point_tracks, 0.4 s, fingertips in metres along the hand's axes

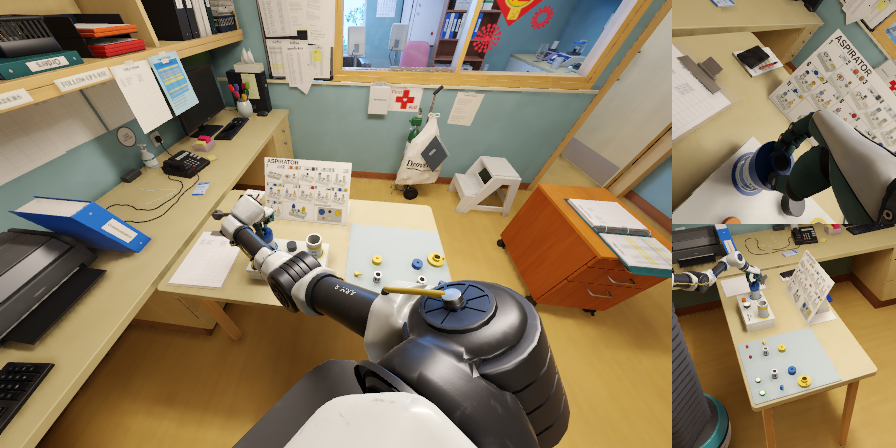R -284 24 864, 0 70 71, -13 -70 70, 28, tips 15 23 125, 24 65 126, 6 66 126, -11 43 56, -22 42 51. Base. Head -43 45. Camera 1562, 0 -70 -71
0: (253.4, 205.5, 0.779)
1: (260.8, 233.7, 0.847)
2: (262.0, 224.8, 0.881)
3 thumb: (0.015, 0.023, 0.125)
4 index: (0.024, 0.065, 0.126)
5 middle: (0.006, 0.066, 0.126)
6 ring: (-0.011, 0.043, 0.056)
7 little: (-0.022, 0.042, 0.051)
base: (0.000, 0.000, 0.000)
head: (-0.747, 0.786)

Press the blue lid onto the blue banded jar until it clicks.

0: (252.0, 200.2, 0.761)
1: (259.5, 232.1, 0.820)
2: (261.1, 218.2, 0.872)
3 thumb: (0.014, 0.013, 0.125)
4 index: (0.024, 0.081, 0.126)
5 middle: (0.006, 0.080, 0.125)
6 ring: (-0.010, 0.040, 0.062)
7 little: (-0.022, 0.041, 0.055)
base: (0.000, 0.000, 0.001)
